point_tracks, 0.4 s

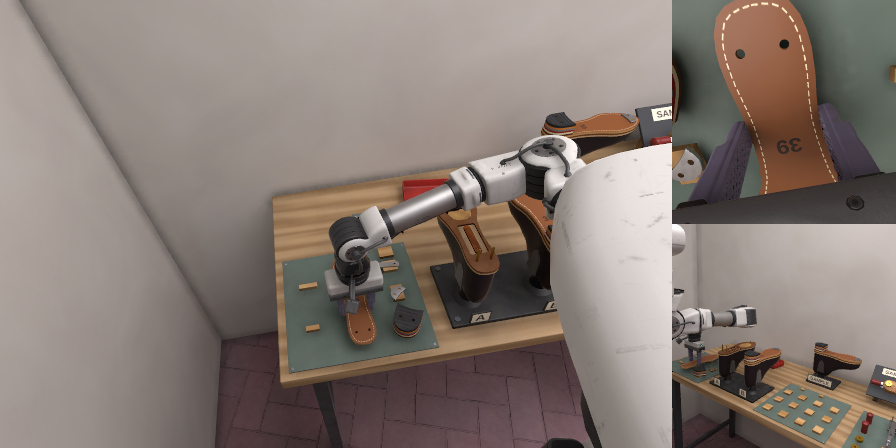R 45 181 897, 9 69 72, -98 19 -6, 53. Base. Camera 814, -9 -69 -72
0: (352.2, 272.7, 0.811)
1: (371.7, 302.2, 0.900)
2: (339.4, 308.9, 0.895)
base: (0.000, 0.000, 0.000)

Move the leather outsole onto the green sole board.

0: (351.4, 278.5, 0.823)
1: (372.6, 306.5, 0.912)
2: (336.3, 314.0, 0.907)
